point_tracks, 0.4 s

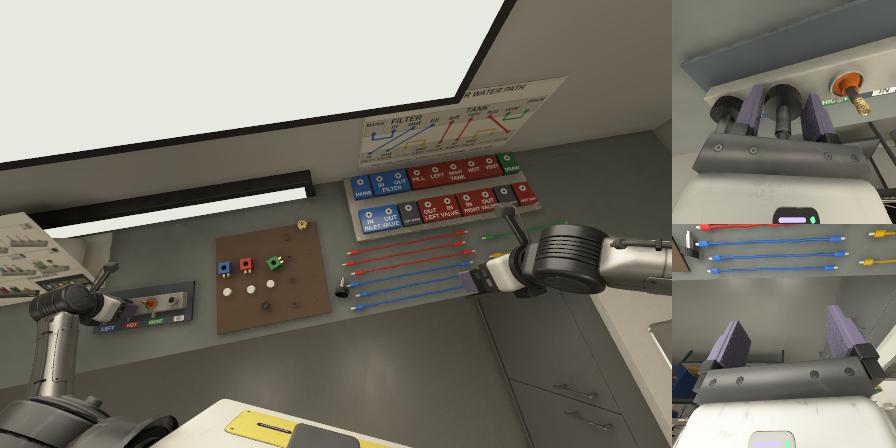R 307 97 505, -4 29 96, 94 -30 13, 94. L -622 243 736, 0 36 93, 95 30 -12, 49. Base. Head 12 69. Camera 837, 0 -36 -93
0: (537.2, 263.4, 0.390)
1: (463.8, 281.4, 0.497)
2: (513.2, 262.5, 0.512)
10: (83.1, 303.8, 0.624)
11: (131.4, 310.4, 0.732)
12: (111.4, 302.4, 0.740)
base: (0.000, 0.000, 0.000)
head: (0.211, 1.199)

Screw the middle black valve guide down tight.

0: (537.0, 263.3, 0.390)
1: (463.7, 281.3, 0.497)
2: (513.1, 262.4, 0.512)
10: (83.1, 303.5, 0.625)
11: (133.0, 299.5, 0.744)
12: (109.3, 313.0, 0.730)
